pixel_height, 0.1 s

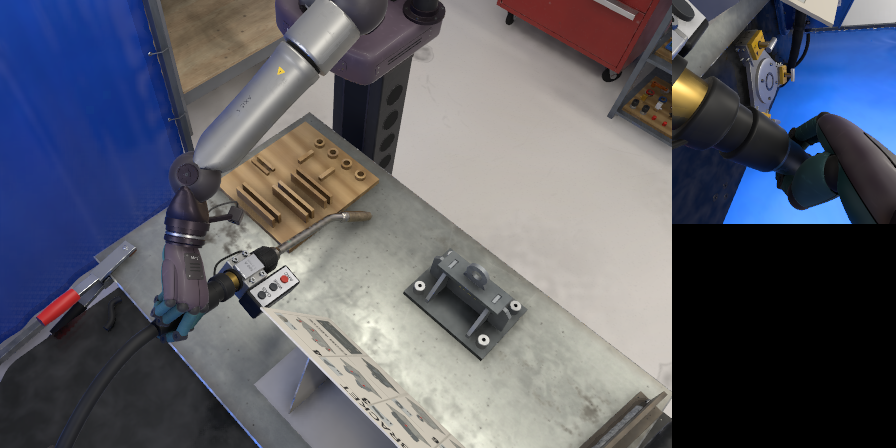R -241 841 377, -61 69 -40, 56 1 -83, 1, tips 12 42 120, 23 58 124, 6 58 123, -10 43 56, -22 42 51. Base. Camera 1072, 3 83 56, 100 -3 0

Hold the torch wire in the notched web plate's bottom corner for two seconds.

R155301304497504500499t506522490i497483493m499490495r500500500l500500500 B500500500
